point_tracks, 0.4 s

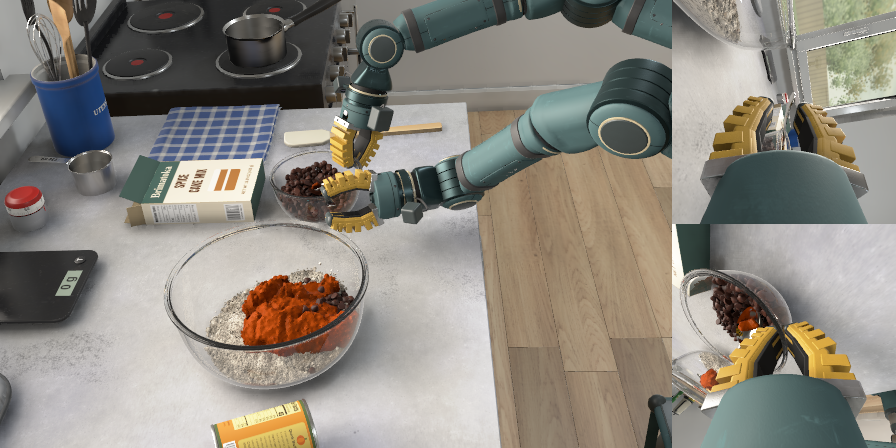R 25 -108 1444, -23 90 37, 78 -6 62, 2. L -5 -29 1302, -98 18 -11, -15 -96 -25, 26. Camera 813, -8 -81 -57
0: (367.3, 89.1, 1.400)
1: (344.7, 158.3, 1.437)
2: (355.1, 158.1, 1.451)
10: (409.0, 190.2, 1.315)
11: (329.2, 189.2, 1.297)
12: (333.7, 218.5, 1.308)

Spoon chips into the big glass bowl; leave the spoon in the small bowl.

0: (367.5, 89.2, 1.400)
1: (338.9, 158.4, 1.430)
2: (360.8, 158.0, 1.459)
10: (418.0, 188.4, 1.317)
11: (337.6, 181.5, 1.296)
12: (343.7, 222.4, 1.312)
